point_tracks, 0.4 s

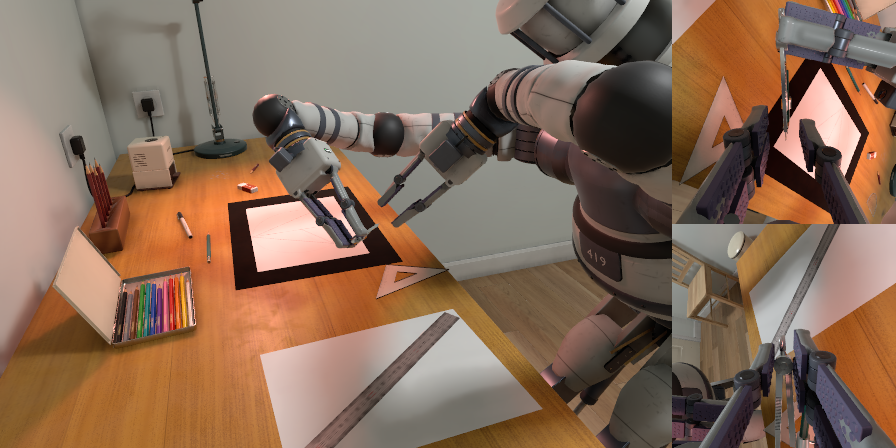R 20 11 721, 52 80 -30, -71 60 37, 16. L 95 -28 767, -62 63 46, -66 -74 13, 28. Camera 1201, -6 -90 -43
0: (307.5, 167.8, 0.757)
1: (357.3, 223.0, 0.715)
2: (339.5, 237.7, 0.728)
10: (452.3, 151.3, 0.712)
11: (385.8, 193.8, 0.770)
12: (406.3, 216.3, 0.764)

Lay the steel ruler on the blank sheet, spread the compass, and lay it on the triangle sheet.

0: (306.4, 166.8, 0.760)
1: (354.0, 222.3, 0.715)
2: (340.7, 234.0, 0.726)
10: (448.5, 155.4, 0.715)
11: (382.5, 197.0, 0.774)
12: (402.6, 219.5, 0.768)
